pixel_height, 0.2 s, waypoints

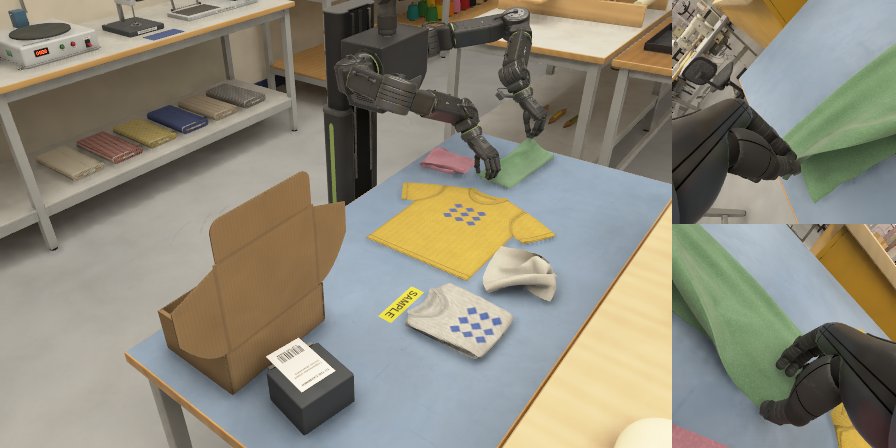R 424 869 1597, 0 100 0, 73 0 -68, 36, tips 12 15 105, 18 62 105, 4 63 105, -11 62 102, -23 63 92. L 593 813 1734, 0 100 0, -71 0 71, 0, tips 12 -32 106, 14 -43 105, 4 -42 106, -11 -38 102, -23 -40 91. Base. Camera 882, -2 55 84, 100 4 0

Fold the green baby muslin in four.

R485173009500500500491t500505500i500495500m500496500r500495500l500495500 L530134069t503476490i502512495m499506497r500500500 B500500500
